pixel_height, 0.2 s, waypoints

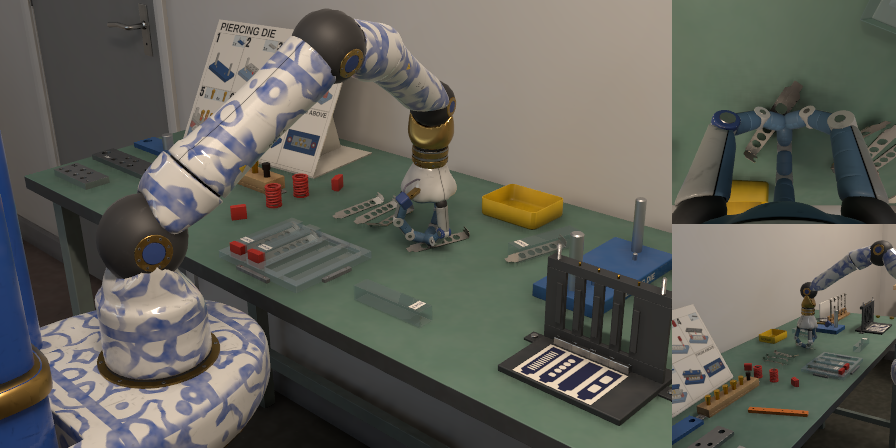R 127 657 1434, -3 100 7, -47 -8 88, 0, tips 0 -6 132, 7 5 134, -7 5 134. Base. Camera 663, -2 40 92, 100 4 0

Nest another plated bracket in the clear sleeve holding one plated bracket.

R426240007500500500500t500503499i494496495m506496495
